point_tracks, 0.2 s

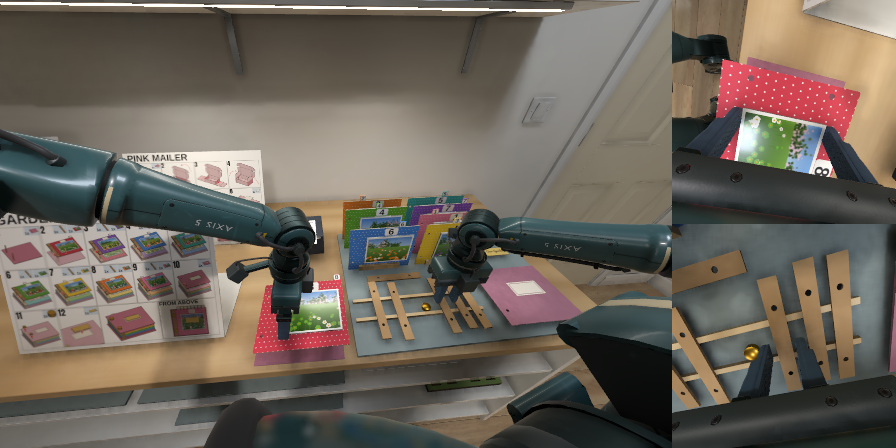R 265 176 541, 0 80 60, 100 -5 6, 28. L -104 177 466, -17 79 59, -9 -60 79, 94. Base. Camera 512, 0 -80 -61
0: (461.5, 261.2, 0.469)
1: (435.1, 296.4, 0.540)
2: (454.3, 295.0, 0.543)
10: (287.9, 269.5, 0.396)
11: (287.5, 285.5, 0.511)
12: (282.4, 335.7, 0.421)
base: (0.000, 0.000, 0.000)

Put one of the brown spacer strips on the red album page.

0: (458.8, 266.4, 0.477)
1: (433.4, 300.4, 0.548)
2: (452.4, 298.9, 0.551)
10: (283.1, 267.1, 0.404)
11: (283.7, 284.9, 0.516)
12: (278.0, 329.3, 0.434)
